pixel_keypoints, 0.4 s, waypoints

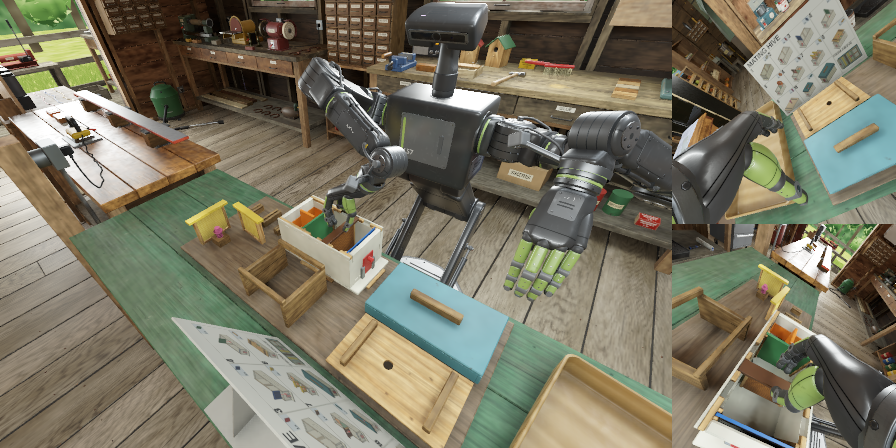R 8 0 793, -7 85 53, -77 -38 51, 28, tips 15 25 124, 24 68 126, 7 68 126, -10 40 64, -22 40 58. L 319 68 516, 5 77 64, 64 -51 57, 96, tips 15 12 123, 21 -106 124, 4 -106 125, -13 -107 122, -28 -104 102. Base. Camera 646, -4 -77 -63

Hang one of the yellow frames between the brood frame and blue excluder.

R452409520459478518445467522t499497500i500504500m500504499r500500502l501499502 L714473500 B500500500
